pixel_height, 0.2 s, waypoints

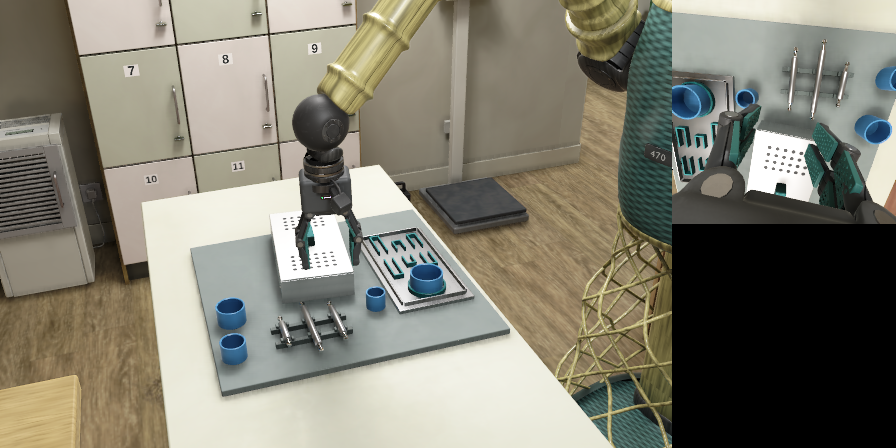R -38 642 1064, 1 100 0, -100 1 -7, 69. Base. Camera 763, -2 48 88, 100 4 0

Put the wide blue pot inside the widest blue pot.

R298257120500494501500
